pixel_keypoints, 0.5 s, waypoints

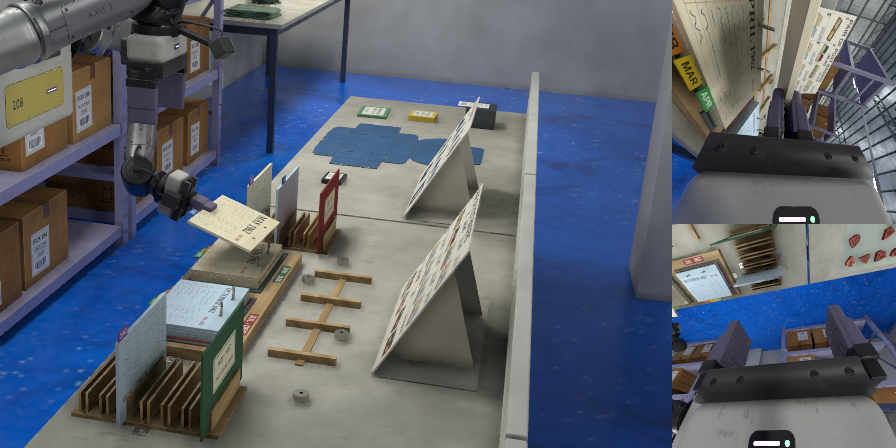R -248 -163 1393, -6 94 33, -20 31 -93, 94. L -280 -31 2193, 90 42 -10, 36 -86 -36, 6. Base. Camera 862, 6 -94 -33

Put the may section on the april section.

R322195500 L323488502375500502374512501 B500500500
